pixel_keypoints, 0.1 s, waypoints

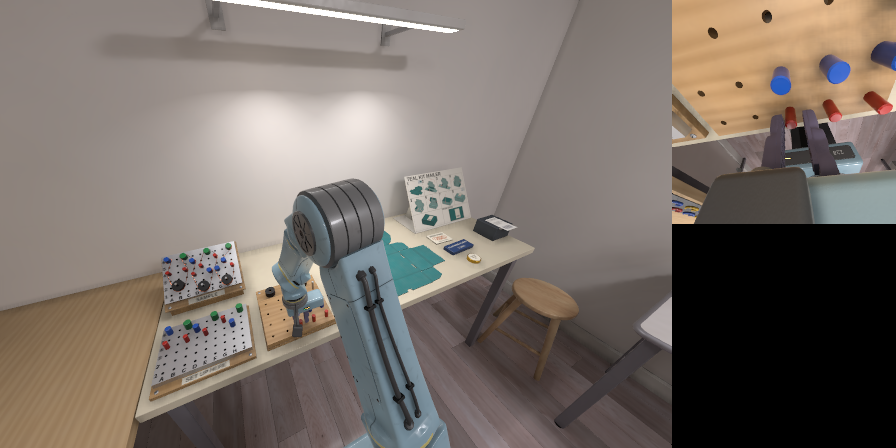R -113 290 669, 0 86 50, 91 -21 36, 19. Camera 610, 0 -87 -50

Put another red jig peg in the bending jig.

R459603505459647509466644499
